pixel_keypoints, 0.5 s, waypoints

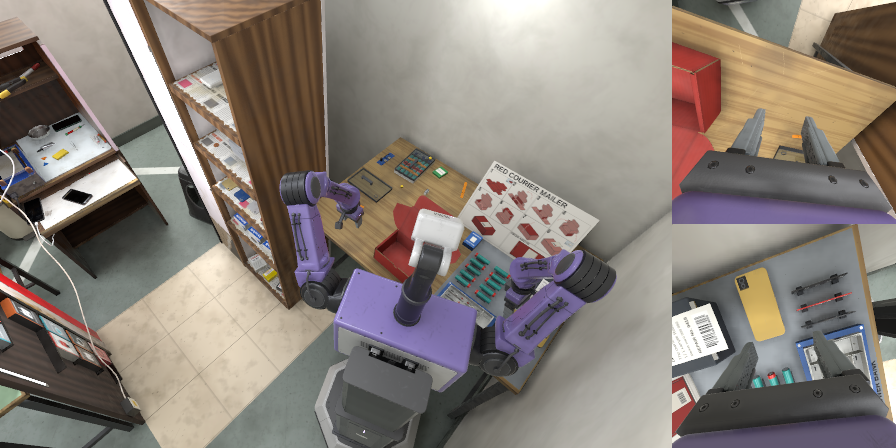R 621 294 1250, 17 73 67, -79 51 -35, 78. L 66 -14 1453, 14 41 90, -79 -50 35, 52. Base. Camera 1442, 0 -58 -82

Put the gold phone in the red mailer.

R699616515701631514687660511 L485467513484476516501488516
